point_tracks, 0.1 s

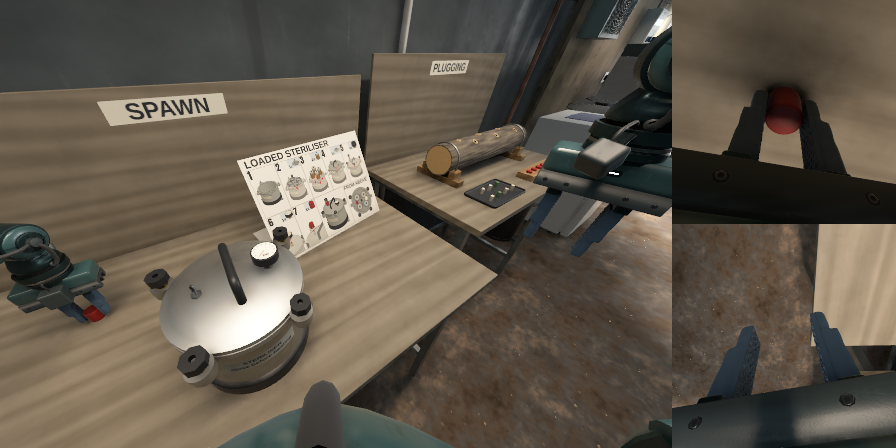R 314 19 321, 0 80 60, -71 -43 57, 44. L -542 196 500, 0 80 60, 84 -33 43, 28. Base. Camera 479, 0 -80 -61
0: (617.8, 153.4, 0.249)
1: (584.0, 246.7, 0.303)
2: (527.7, 226.3, 0.339)
10: (51.4, 275.5, 0.428)
11: (106.0, 305.6, 0.511)
12: (78.2, 316.2, 0.490)
base: (0.000, 0.000, 0.000)

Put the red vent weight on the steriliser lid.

0: (617.7, 153.7, 0.249)
1: (583.9, 246.9, 0.303)
2: (527.7, 226.4, 0.339)
10: (34.2, 260.3, 0.403)
11: (93.6, 294.9, 0.485)
12: (66.2, 304.7, 0.466)
